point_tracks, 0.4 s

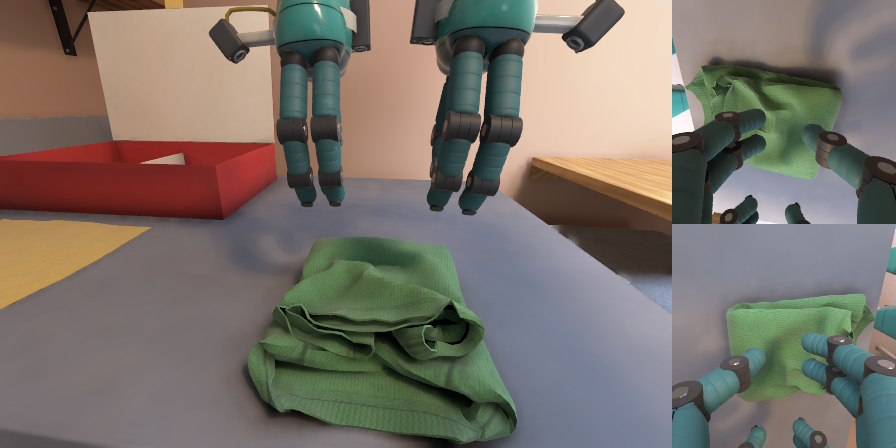R 90 -30 235, -10 96 25, -13 23 -96, 28, tips 0 -23 145, 12 22 147, -12 22 146. L -9 -36 257, 5 97 23, 14 -24 96, 28, tips 0 23 146, 12 -22 147, -12 -22 147. Base. Head 8 22. Camera 967, 0 -93 -37
0: (480.5, 14.1, 0.205)
1: (441.0, 182.8, 0.258)
2: (455.5, 189.6, 0.212)
3: (0.000, -0.023, 0.145)
4: (0.012, 0.022, 0.147)
5: (-0.012, 0.022, 0.146)
10: (314.6, 26.4, 0.229)
11: (328.9, 179.0, 0.280)
12: (319.0, 184.6, 0.234)
13: (0.000, 0.023, 0.146)
14: (0.012, -0.022, 0.147)
15: (-0.012, -0.022, 0.147)
base: (0.000, 0.000, 0.000)
head: (0.138, 0.384)

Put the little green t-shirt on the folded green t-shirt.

0: (472.9, 29.8, 0.225)
1: (436.5, 182.9, 0.284)
2: (453.1, 190.7, 0.224)
3: (0.000, -0.030, 0.145)
4: (0.012, 0.029, 0.147)
5: (-0.012, 0.029, 0.146)
10: (320.6, 40.0, 0.251)
11: (333.9, 179.1, 0.307)
12: (323.1, 185.4, 0.248)
13: (0.000, 0.030, 0.146)
14: (0.012, -0.029, 0.147)
15: (-0.012, -0.029, 0.147)
